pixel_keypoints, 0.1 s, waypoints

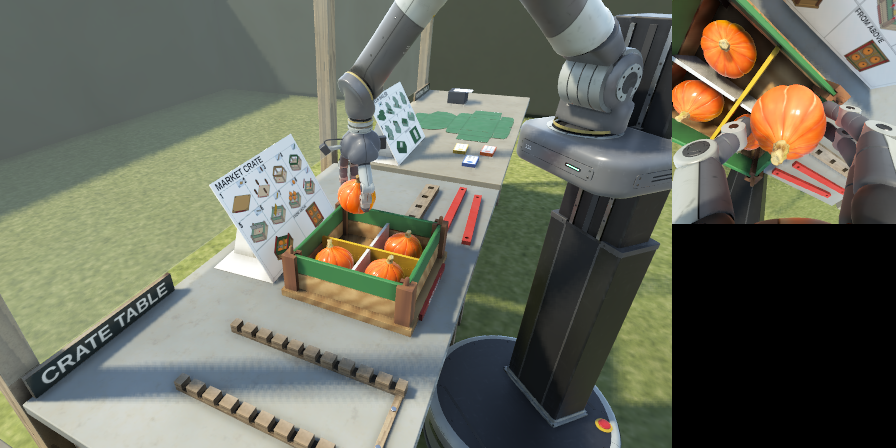R 64 -82 1074, 3 83 56, -19 -54 82, 91, tips 0 -54 177, 30 57 178, 0 60 178, -30 125 157. Base. Camera 677, -2 -86 -51

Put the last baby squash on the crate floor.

R523407515527481520519454508t500518498i500488500m500487500r500499500 B500500500
